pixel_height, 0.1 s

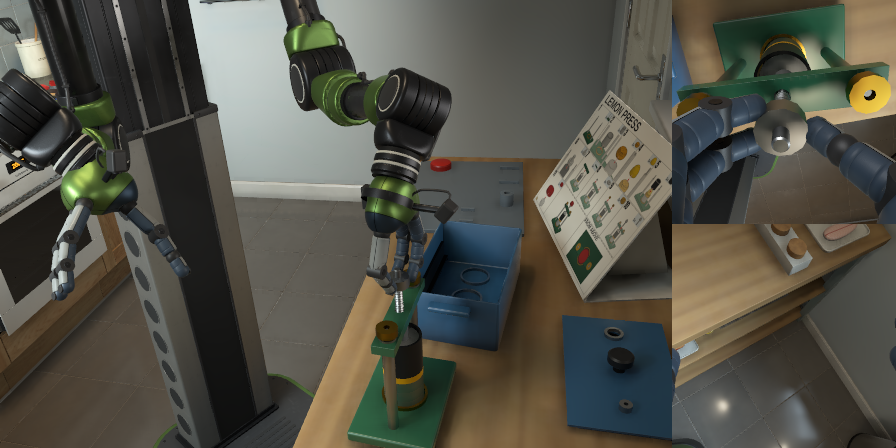R -287 374 620, 29 71 -64, -68 -32 -66, 126, tips 0 -75 146, 12 74 147, -12 74 147. L 40 471 712, 1 100 0, -54 0 -84, 22, tips 0 20 143, 12 -19 145, -12 -19 145. Base. Camera 707, -4 47 88, 100 9 0

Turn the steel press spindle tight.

R124273333i500500500m500500500 L396277236500569501486t500477490i500519493m500518493 B500500500
